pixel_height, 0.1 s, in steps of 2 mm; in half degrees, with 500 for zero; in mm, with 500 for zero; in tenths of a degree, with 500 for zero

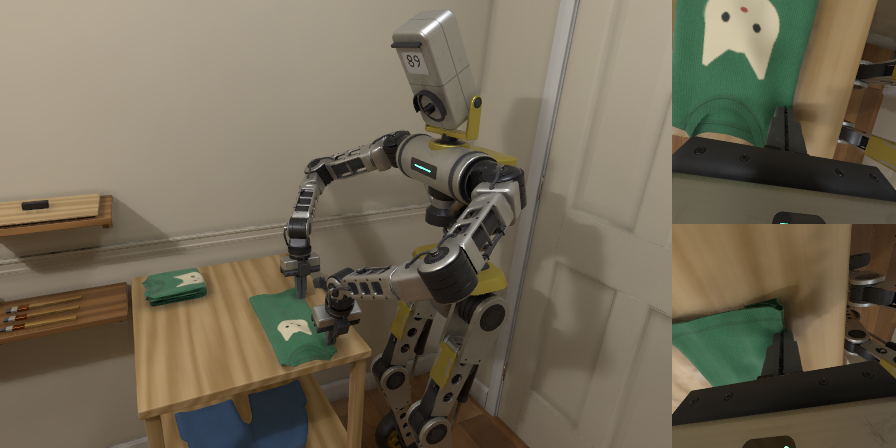R -89 691 1187, 3 100 -8, 91 1 41, 3. L 3 688 960, -13 94 31, 92 0 40, 2. Base. Camera 1488, 1 36 93, 100 -2 0

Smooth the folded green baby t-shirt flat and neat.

R300294398500500500504 L330340400500500500504 B500500500
